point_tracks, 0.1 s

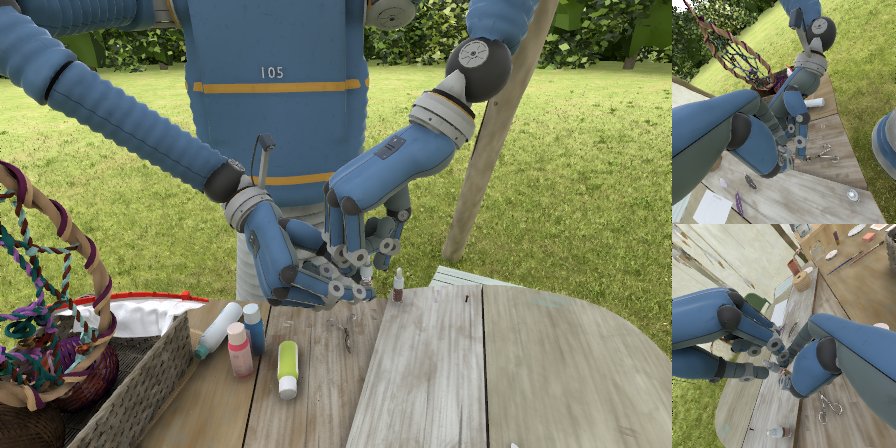R 41 97 615, 92 35 17, -12 68 -72, 0, tips 19 60 196, 33 97 200, 11 72 101, -19 69 90. L 47 57 590, 1 90 45, 94 -16 29, 13, tips 26 -47 198, 29 -102 200, 11 -70 119, -18 -64 106. Camera 491, -2 -89 -46
0: (291.7, 257.6, 0.594)
1: (360.1, 276.7, 0.622)
2: (359.2, 286.3, 0.608)
3: (0.019, 0.060, 0.196)
4: (0.033, 0.097, 0.200)
5: (0.011, 0.072, 0.101)
6: (-0.019, 0.069, 0.090)
10: (366.1, 188.6, 0.536)
11: (373.7, 257.1, 0.595)
12: (354.7, 261.0, 0.585)
13: (0.026, -0.047, 0.198)
14: (0.029, -0.102, 0.200)
15: (0.011, -0.070, 0.119)
16: (-0.018, -0.064, 0.106)

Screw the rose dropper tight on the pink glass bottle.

0: (291.6, 257.7, 0.594)
1: (360.0, 276.8, 0.622)
2: (359.1, 286.4, 0.608)
3: (0.032, 0.089, 0.185)
4: (0.035, 0.066, 0.188)
5: (0.011, 0.073, 0.101)
10: (366.2, 188.7, 0.536)
11: (373.8, 257.3, 0.594)
12: (354.8, 261.1, 0.585)
13: (0.026, -0.048, 0.198)
15: (0.011, -0.071, 0.120)
